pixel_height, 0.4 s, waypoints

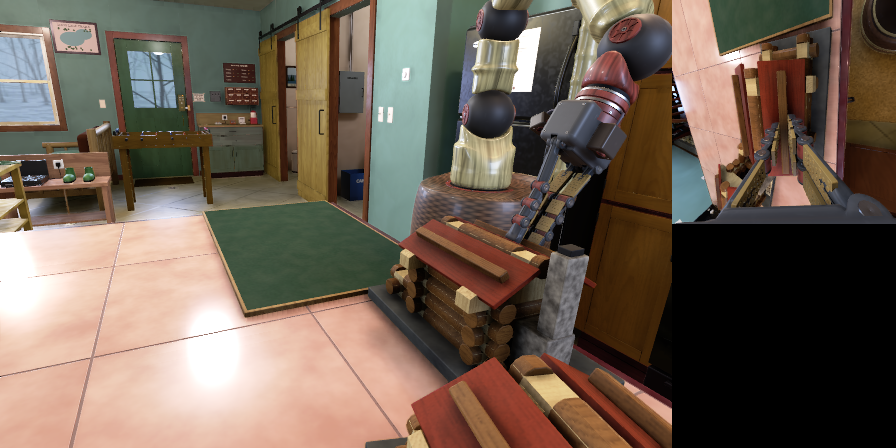R 261 171 516, -47 87 -18, 81 50 31, 12. Camera 331, 0 30 95, 100 -1 0

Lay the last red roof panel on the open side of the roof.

R523232160500500500511
